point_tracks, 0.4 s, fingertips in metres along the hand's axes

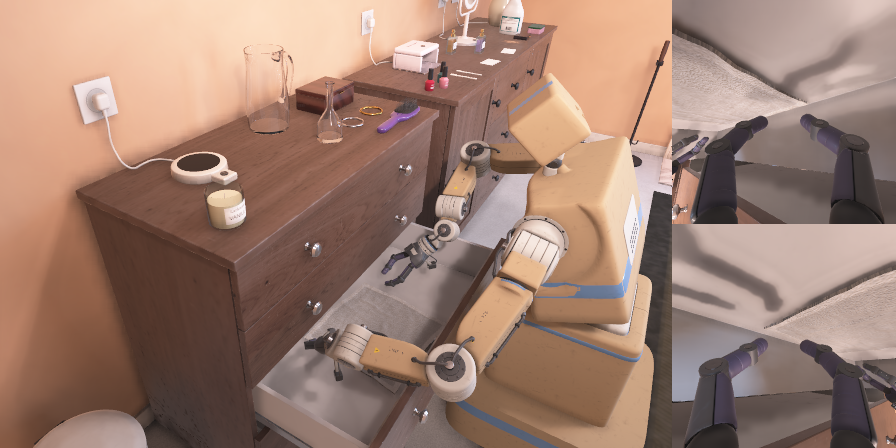R 161 165 1507, -72 61 32, 10 55 -83, 38, tips 0 -27 146, 0 27 147. L -30 310 1285, -21 15 97, -96 14 -23, 38, tips 0 28 146, 0 -27 147. Camera 1020, 1 -84 -55
0: (415.9, 252.8, 1.468)
1: (384.6, 269.6, 1.531)
2: (388.1, 281.4, 1.483)
3 thumb: (0.000, -0.027, 0.146)
4 index: (0.000, 0.027, 0.147)
10: (332.9, 342.6, 1.169)
11: (313.4, 340.8, 1.278)
12: (334.3, 336.5, 1.292)
13 thumb: (0.000, 0.028, 0.146)
14 index: (0.000, -0.027, 0.147)

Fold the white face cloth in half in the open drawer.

0: (406.0, 256.5, 1.472)
1: (375.4, 273.4, 1.535)
2: (378.7, 285.3, 1.487)
3 thumb: (0.000, -0.028, 0.146)
10: (329.8, 337.7, 1.200)
11: (310.9, 335.5, 1.310)
12: (331.5, 331.4, 1.323)
13 thumb: (0.000, 0.027, 0.146)
